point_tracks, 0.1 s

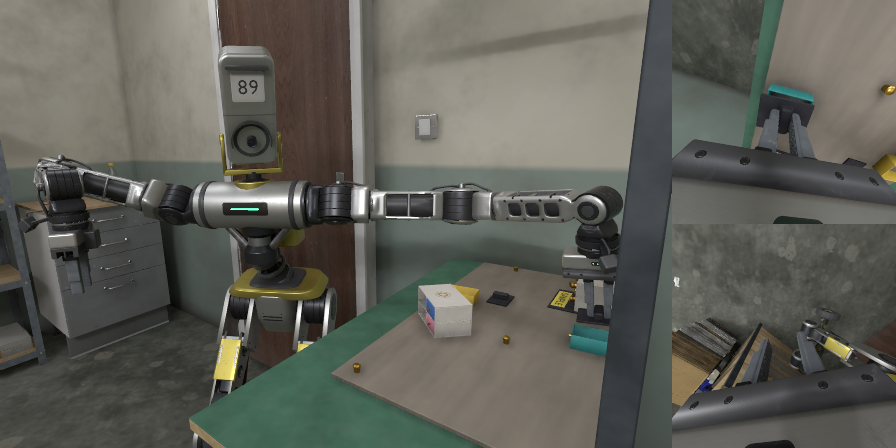R -531 126 822, 3 98 21, -27 -20 94, 36. L 504 165 753, 19 95 26, -81 0 59, 15. Base. Camera 434, -3 -98 -21
0: (70.7, 227.5, 0.796)
1: (76.1, 288.2, 0.795)
2: (85.3, 279.0, 0.849)
10: (597.0, 250.8, 0.721)
11: (587.1, 307.8, 0.763)
12: (609.3, 310.1, 0.743)
base: (0.000, 0.000, 0.000)

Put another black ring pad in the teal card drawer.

0: (70.6, 227.6, 0.796)
1: (76.1, 288.2, 0.795)
2: (85.3, 279.0, 0.849)
10: (596.9, 252.3, 0.723)
11: (588.4, 309.1, 0.764)
12: (608.1, 311.2, 0.745)
